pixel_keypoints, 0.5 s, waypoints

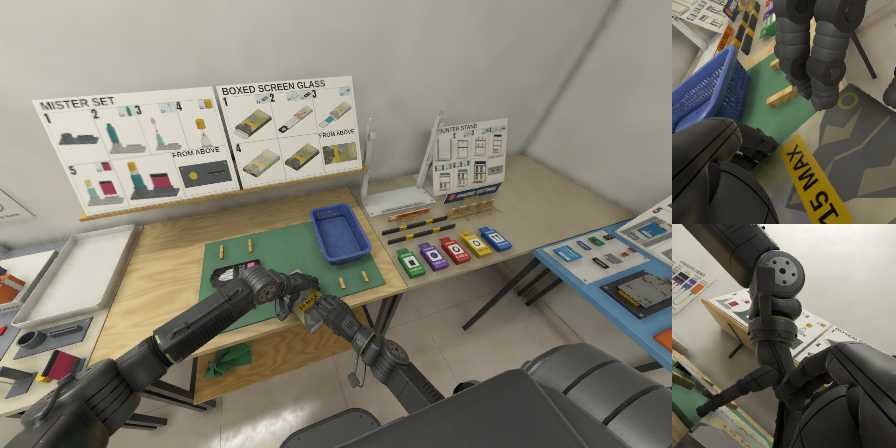R -41 242 605, -62 3 78, -44 -84 -32, 45, tips 13 10 104, 18 68 105, 4 68 105, -11 68 103, -23 70 92. L -96 224 678, 0 71 70, -74 47 -48, 81, tips 12 13 102, 18 -91 103, 3 -90 105, -10 -91 102, -23 -85 87. Base. Camera 663, 0 -71 -71

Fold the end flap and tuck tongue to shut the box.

R511648499486638497476615501t500502499i500500500m500500500r500500500l500501500 L463577500455624504479595497t501490503i500506502m500503501r500501500l500500500 B500500500
